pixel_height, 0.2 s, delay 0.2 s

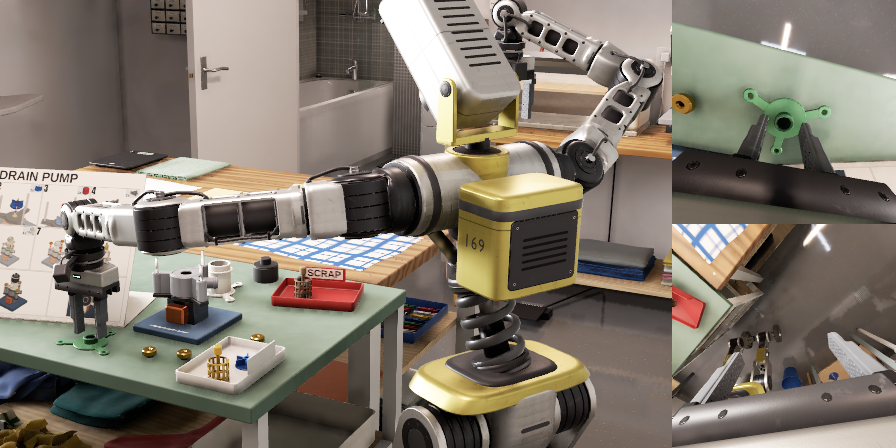R 350 345 2034, 0 100 0, 85 0 53, 110. L -442 674 1671, 0 100 0, -89 0 46, 41. Base. Camera 704, 0 27 96, 100 0 0

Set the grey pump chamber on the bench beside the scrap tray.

R504114360 L095287106500528500540 B500500500
